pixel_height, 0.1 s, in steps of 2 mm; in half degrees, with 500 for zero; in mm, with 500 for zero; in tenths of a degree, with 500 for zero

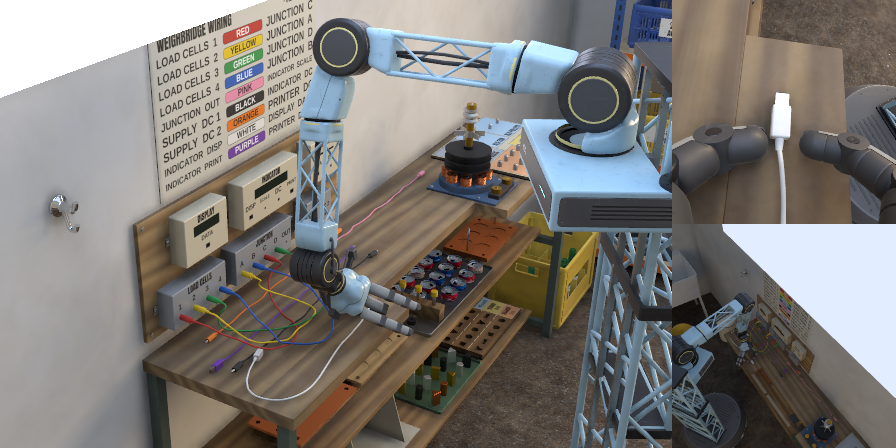R 80 1222 1959, 43 73 53, 85 -13 -51, 22, tips 0 -24 158, 30 125 157, 0 22 160, -30 124 157. Base. Camera 2041, 0 45 89, 100 -1 0

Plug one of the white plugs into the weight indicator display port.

R365314405500500500501t500500500i500499500m500500500r500500500 B500500500
